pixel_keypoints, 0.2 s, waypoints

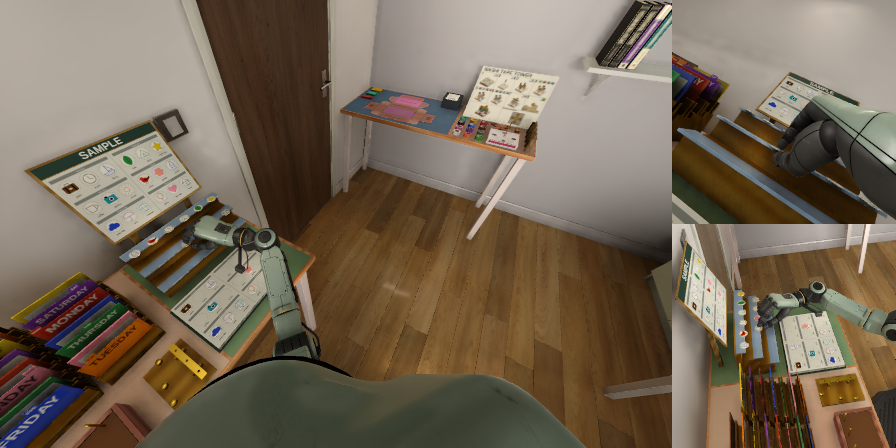R -474 60 770, -83 31 47, -54 -66 -52, 0, tips 20 42 148, 22 69 150, 8 52 88, -13 49 78. Base. Camera 722, 0 -67 -75

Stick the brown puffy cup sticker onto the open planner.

R374510499t500500500i500501500m500500500r500500500 B500500500
